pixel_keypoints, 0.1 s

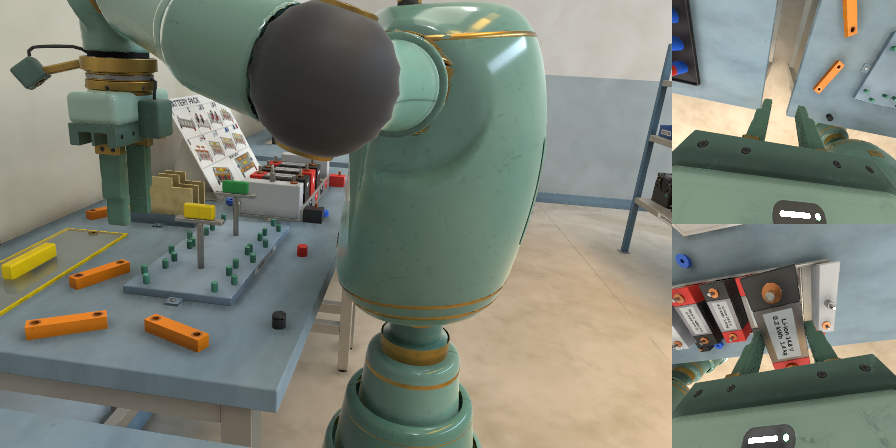R -110 -321 1555, -6 95 30, 7 -29 95, 56. L -217 -18 552, -5 95 31, 14 -30 94, 34. Base. Camera 397, 5 -95 -30

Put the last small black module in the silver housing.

R465293515462357519466353511 L286300498 B500500500
